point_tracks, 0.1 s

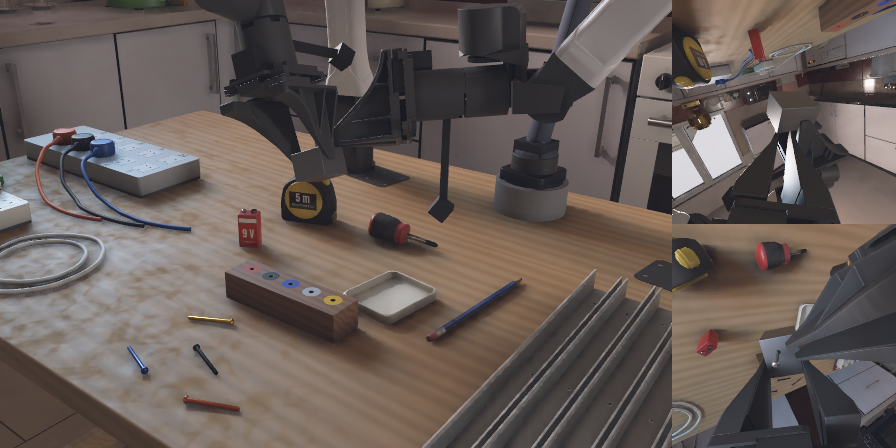R -25 -80 799, 22 98 1, 83 -18 -53, 40. L 2 -97 808, -99 6 10, -10 -3 -99, 13. Camera 377, 0 -92 -39
0: (289.3, 49.8, 0.797)
1: (291.8, 158.6, 0.815)
2: (334.4, 146.4, 0.783)
10: (442.0, 132.0, 0.796)
11: (335.7, 137.2, 0.792)
12: (338.5, 141.4, 0.824)

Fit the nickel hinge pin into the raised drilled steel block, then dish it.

0: (289.5, 49.7, 0.797)
1: (295.3, 157.6, 0.812)
2: (330.7, 147.5, 0.786)
10: (474.1, 120.3, 0.784)
11: (366.4, 129.3, 0.782)
12: (368.6, 133.9, 0.815)
